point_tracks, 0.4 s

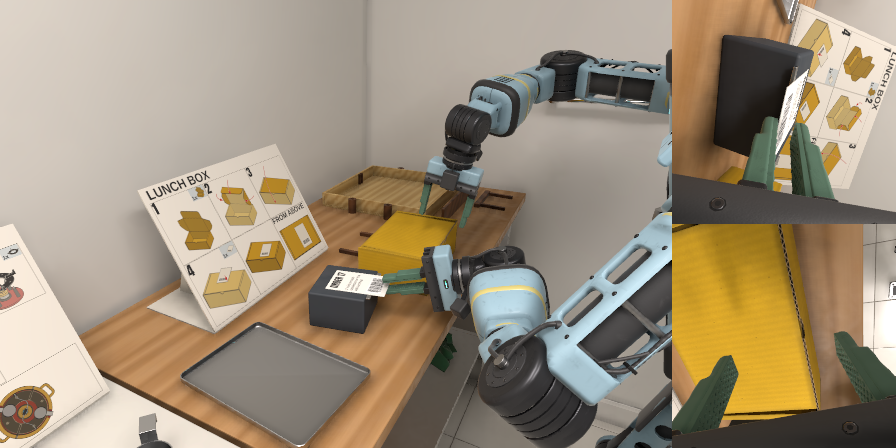R 240 -20 1051, -14 88 46, 88 32 -34, 82. L 104 113 889, -92 15 37, -26 -92 -29, 13. Base. Camera 1381, -2 -92 -38
0: (455.8, 164.0, 0.997)
1: (420.3, 207.0, 1.069)
2: (464.1, 221.4, 1.034)
10: (453.7, 276.0, 0.845)
11: (387.7, 275.1, 0.885)
12: (391.8, 290.5, 0.894)
base: (0.000, 0.000, 0.000)

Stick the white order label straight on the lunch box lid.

0: (455.8, 164.1, 0.997)
1: (420.3, 207.1, 1.069)
2: (464.1, 221.4, 1.034)
10: (454.2, 274.3, 0.844)
11: (388.8, 276.6, 0.885)
12: (391.3, 285.9, 0.891)
